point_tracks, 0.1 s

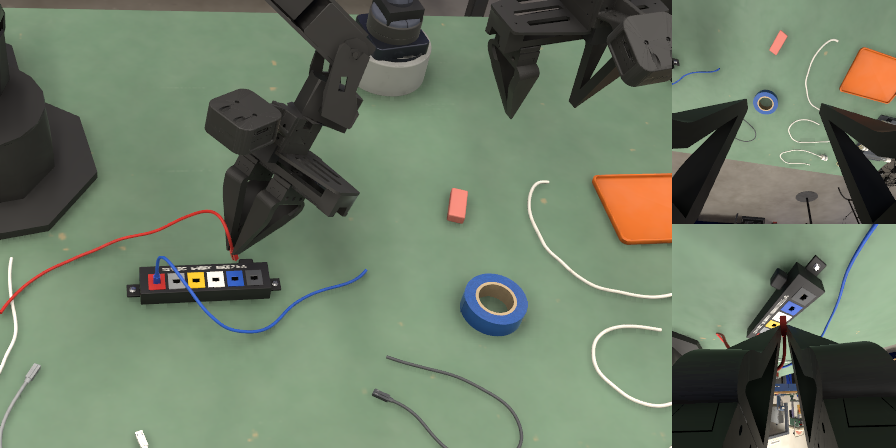R -91 16 889, -49 83 28, 73 56 -39, 5. L 188 -109 870, -12 69 71, 92 -19 34, 66. Camera 1528, 15 -67 -73
0: (297.9, 127.9, 0.856)
1: (225.9, 232.6, 0.894)
2: (245.2, 248.4, 0.884)
10: (585.4, -15.6, 0.784)
11: (585.6, 94.0, 0.884)
12: (503.7, 108.3, 0.855)

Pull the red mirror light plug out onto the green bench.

0: (295.0, 127.6, 0.845)
1: (228.4, 230.9, 0.894)
2: (242.0, 244.2, 0.885)
10: (585.4, -15.6, 0.784)
11: (585.6, 93.9, 0.884)
12: (503.7, 108.3, 0.855)
